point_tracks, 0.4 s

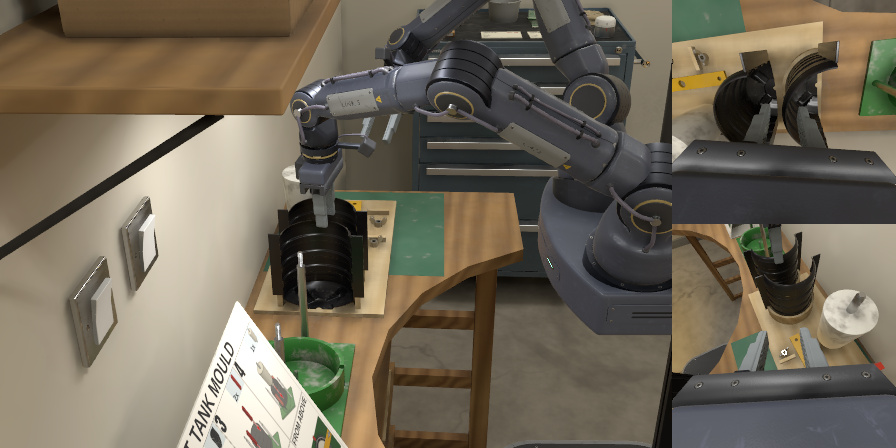R 82 -181 1716, -32 89 -32, -90 -17 41, 40. L -19 -18 1544, 7 84 53, -30 53 -80, 34. Base. Camera 1662, -3 -89 -45
0: (392.4, 85.7, 1.754)
1: (388.5, 136.8, 1.704)
2: (361.9, 133.0, 1.728)
10: (319.5, 155.9, 1.480)
11: (319.9, 221.0, 1.522)
12: (328.9, 206.0, 1.565)
base: (0.000, 0.000, 0.000)

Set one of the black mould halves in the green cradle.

0: (392.3, 85.7, 1.754)
1: (388.5, 136.8, 1.704)
2: (361.8, 133.0, 1.728)
10: (320.7, 171.0, 1.495)
11: (321.0, 235.1, 1.538)
12: (329.9, 219.8, 1.581)
base: (0.000, 0.000, 0.001)
